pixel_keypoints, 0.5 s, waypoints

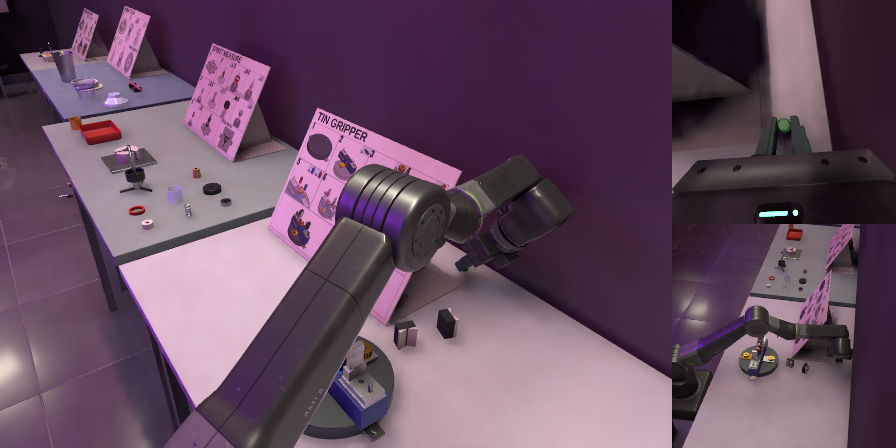R 262 78 997, -34 45 83, 81 -30 50, 17. Base. Camera 613, 0 -86 -51

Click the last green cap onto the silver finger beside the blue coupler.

R669577250632619293643615280 B500500500
